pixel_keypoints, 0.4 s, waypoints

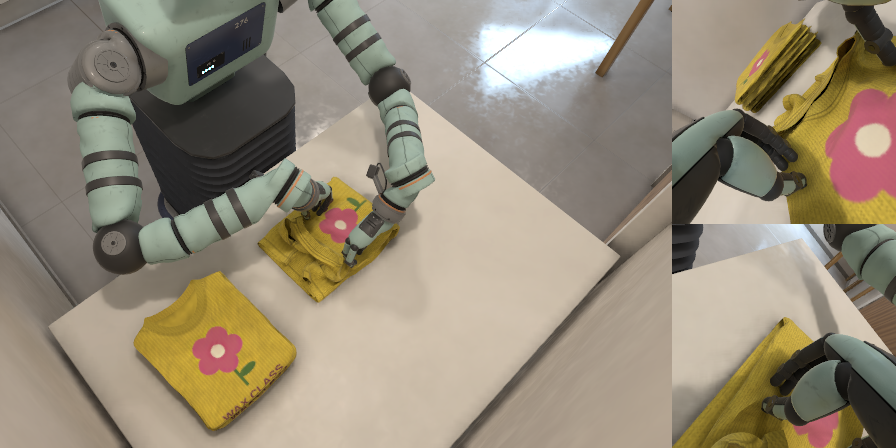R -49 -25 1112, -14 56 82, 71 -51 48, 12, tips 13 27 105, 18 51 105, 4 51 105. L 39 61 1075, -12 57 81, 66 -56 50, 13, tips 13 -27 105, 18 -52 105, 4 -52 105. Base. Camera 996, 4 -49 -87

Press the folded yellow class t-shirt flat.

R480428498467489497481475500t500495500i500505500m500505500 L527495499524537502511554498t500506499i500496500m500496500 B500500500
